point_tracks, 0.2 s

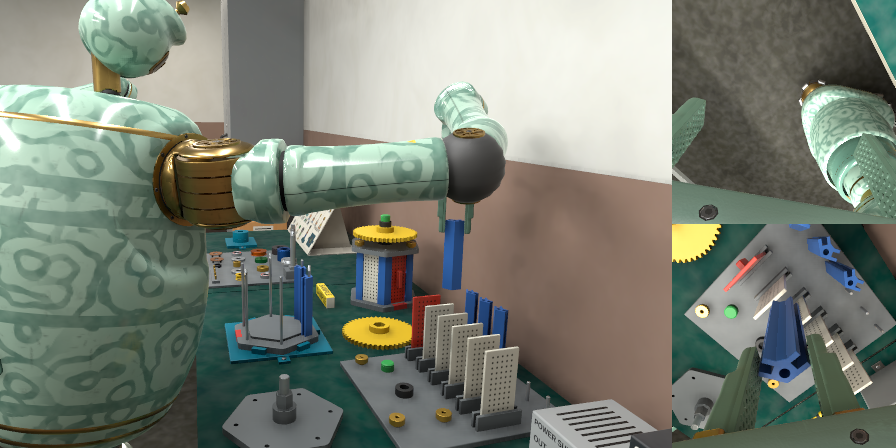R 216 3 971, -1 98 20, 98 5 -21, 34. L -517 -103 1284, -2 98 20, 83 13 -54, 110. Base. Camera 487, 1 -98 -20
0: (457.3, 158.8, 0.947)
1: (438.7, 224.2, 0.977)
2: (468.9, 225.7, 0.965)
10: (117.7, 129.8, 1.260)
11: (137.7, 182.8, 1.249)
12: (104.3, 178.0, 1.319)
base: (0.000, 0.000, 0.000)

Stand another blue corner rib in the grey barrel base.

0: (429.0, 154.7, 0.974)
1: (413.5, 219.6, 0.992)
2: (438.3, 218.8, 1.003)
10: (117.6, 129.8, 1.260)
11: (137.6, 182.8, 1.249)
12: (104.3, 178.0, 1.319)
